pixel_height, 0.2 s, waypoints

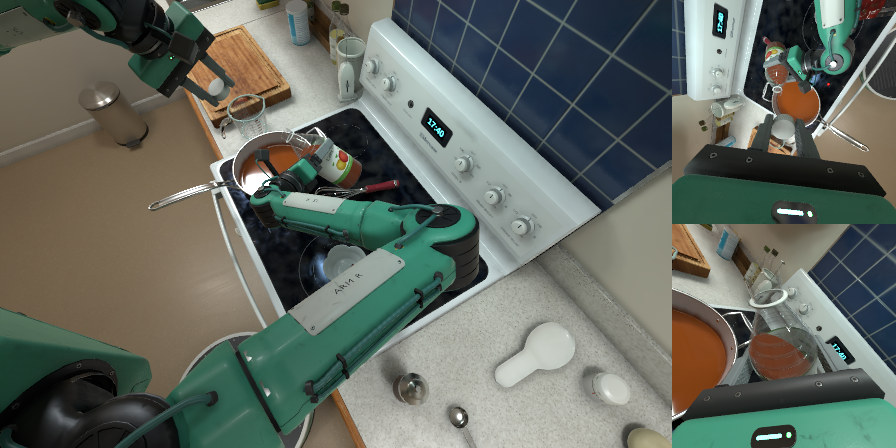R -69 625 522, 43 22 88, 63 -76 -12, 83. L -211 367 446, 31 91 27, -68 41 -60, 32. Camera 823, -3 89 45, 100 3 0

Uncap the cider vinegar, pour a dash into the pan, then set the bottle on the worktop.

R316151199500500498490 L217088456500500500469
